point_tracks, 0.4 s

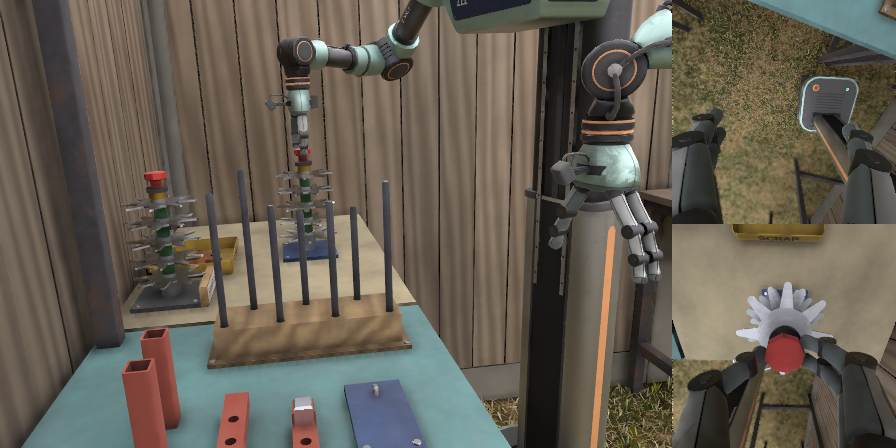R -84 -186 1319, 5 97 25, -18 -24 95, 34, tips 0 -26 145, 12 25 146, -12 25 146. L 349 39 700, 5 96 26, -36 -22 91, 126, tips 0 75 145, 12 -74 147, -12 -74 147. Base. Camera 422, -5 -97 -25
0: (298.1, 100.2, 1.289)
1: (302.8, 150.3, 1.293)
2: (300.2, 148.0, 1.345)
3: (0.000, -0.026, 0.145)
4: (0.012, 0.025, 0.146)
5: (-0.012, 0.025, 0.146)
10: (603.5, 162.6, 0.669)
11: (555.9, 238.3, 0.766)
12: (645.2, 268.5, 0.633)
13: (0.000, 0.075, 0.145)
14: (0.012, -0.074, 0.147)
15: (-0.012, -0.074, 0.147)
base: (0.000, 0.000, 0.000)

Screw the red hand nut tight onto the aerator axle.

0: (298.0, 100.2, 1.288)
1: (296.5, 150.1, 1.303)
2: (305.8, 148.0, 1.335)
3: (0.000, 0.002, 0.134)
4: (0.012, 0.004, 0.139)
5: (-0.012, 0.002, 0.138)
10: (603.3, 162.6, 0.669)
11: (555.7, 238.3, 0.766)
12: (645.0, 268.5, 0.634)
